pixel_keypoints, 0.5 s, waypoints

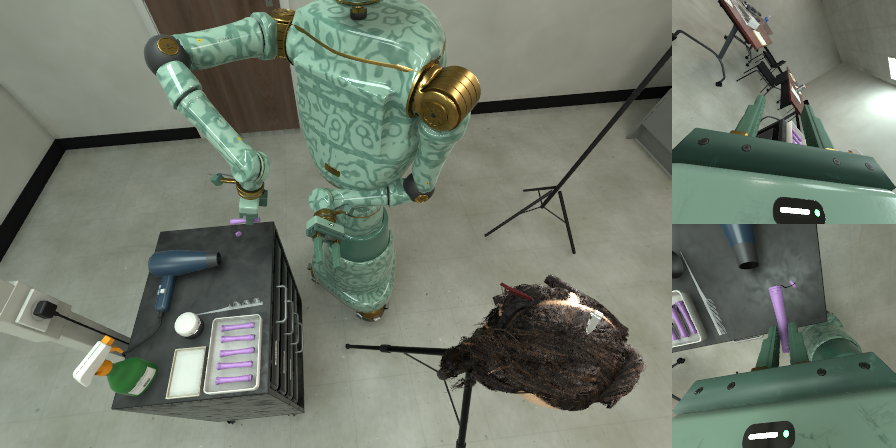R -250 -17 909, -22 57 79, -9 -82 57, 14. L -21 102 856, 8 84 -54, -75 -31 -59, 51. Camera 1744, -4 -56 -83

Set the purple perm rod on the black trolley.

R410498544410537543411527537 L489499500481549500501558500
